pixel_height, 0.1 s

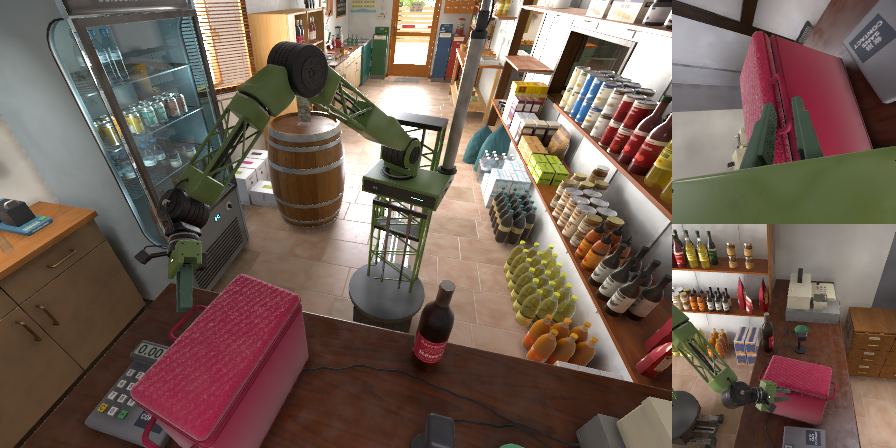R -323 531 397, 20 47 -86, -58 76 29, 22. Base. Camera 796, -1 61 79, 100 1 0

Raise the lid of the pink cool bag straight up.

R183322253500500500500 B500500500
